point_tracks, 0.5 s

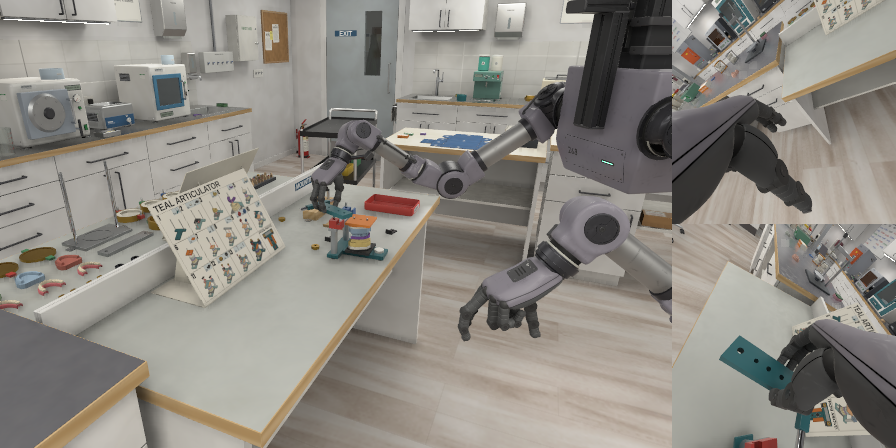R -20 -52 1320, 0 93 37, -75 25 -62, 33, tips 14 23 124, 23 71 125, 5 71 125, -12 42 56, -28 39 51. L 270 175 740, 0 93 37, 100 1 -2, 96, tips 15 10 124, 26 -103 125, 5 -104 125, -11 -40 66, -27 -37 59. Base. Camera 650, 0 -93 -37
0: (328.0, 165.3, 1.275)
1: (334.8, 203.2, 1.336)
2: (321.2, 207.2, 1.303)
3: (0.014, 0.023, 0.124)
4: (0.023, 0.071, 0.125)
5: (0.005, 0.071, 0.125)
6: (-0.012, 0.042, 0.056)
7: (-0.028, 0.039, 0.051)
10: (509.7, 263.8, 0.695)
11: (534.6, 329.7, 0.739)
12: (463.5, 328.6, 0.741)
13: (0.015, 0.010, 0.124)
14: (0.026, -0.103, 0.125)
15: (0.005, -0.104, 0.125)
16: (-0.011, -0.040, 0.066)
17: (-0.027, -0.037, 0.059)
base: (0.000, 0.000, 0.000)

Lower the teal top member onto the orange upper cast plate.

0: (327.7, 165.0, 1.275)
1: (332.7, 203.5, 1.331)
2: (322.9, 206.4, 1.308)
3: (0.016, 0.043, 0.119)
4: (0.022, 0.061, 0.123)
5: (0.005, 0.062, 0.122)
7: (-0.027, 0.040, 0.051)
10: (509.4, 263.9, 0.695)
11: (534.2, 329.7, 0.739)
12: (463.2, 328.5, 0.741)
15: (0.005, -0.105, 0.125)
17: (-0.027, -0.038, 0.059)
base: (-0.052, -0.007, -0.050)
